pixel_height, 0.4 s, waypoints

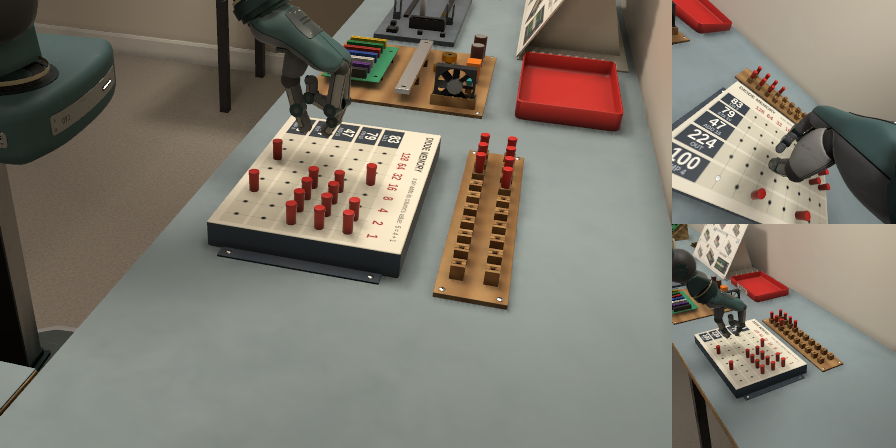R -9 367 848, 0 100 0, 92 0 -39, 3, tips 16 34 124, 18 60 125, 7 45 64. Camera 447, 2 51 86, 100 -4 0

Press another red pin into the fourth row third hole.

R443135079500492500501t499499500i498501500m500498507
